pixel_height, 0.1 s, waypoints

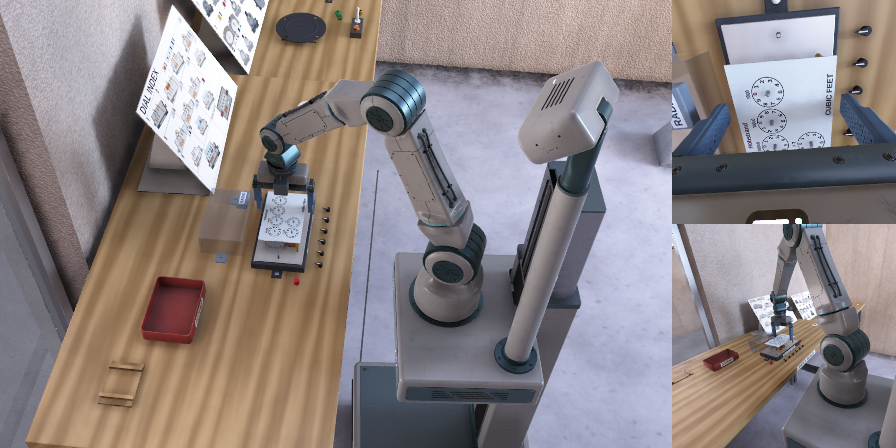R -98 1416 1296, 1 100 0, 100 -1 -9, 110. Base. Camera 1489, 1 75 66, 100 -2 0

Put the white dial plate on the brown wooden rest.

R284205068500501500501 B500500500
